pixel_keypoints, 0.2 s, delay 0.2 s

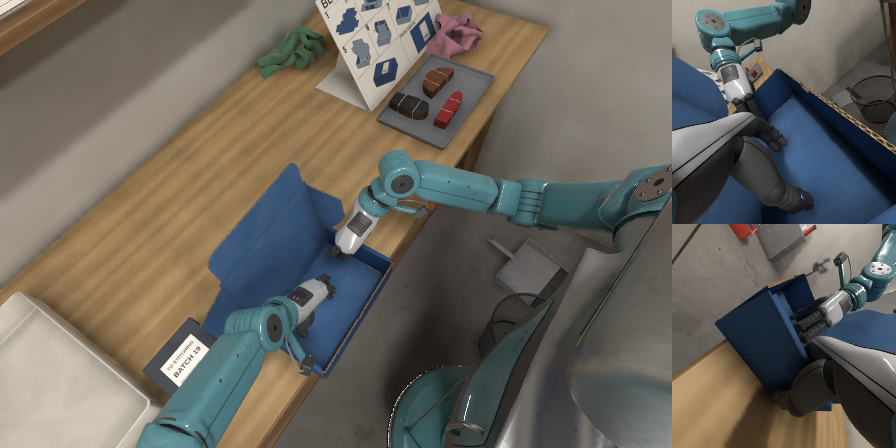R 14 51 846, -25 30 92, -60 70 -39, 4, tips 13 35 123, 21 53 123, 5 54 124. L -39 176 782, 7 48 87, -50 77 -38, 74, tips 16 -1 124, 21 -90 125, 4 -90 125. Base. Camera 1628, -8 -49 -87

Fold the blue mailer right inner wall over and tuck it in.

R529516499508528496503537499t500519492i499488495m500492496 L473607515469665514492608511t500496501i501500500m500500501 B500500500
